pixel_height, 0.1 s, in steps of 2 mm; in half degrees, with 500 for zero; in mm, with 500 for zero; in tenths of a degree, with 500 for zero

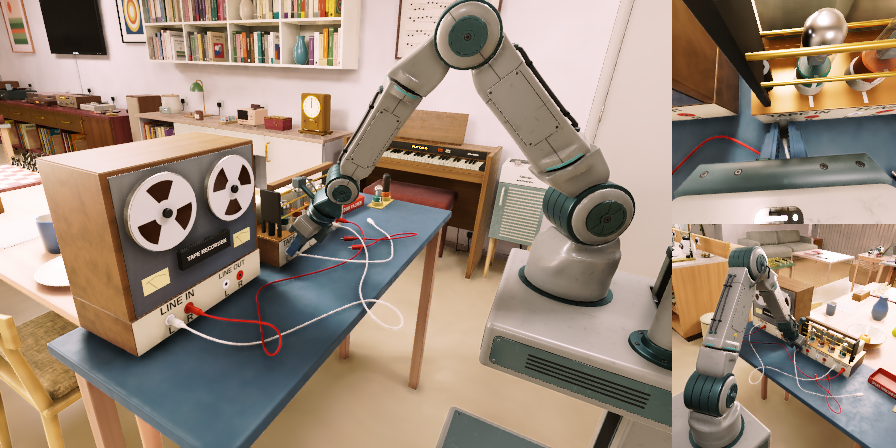R -88 415 836, -49 83 27, 48 0 88, 11. Base. Camera 1264, 1 38 92, 100 -3 0

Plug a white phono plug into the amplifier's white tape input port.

R293248425500500501489 B500500500
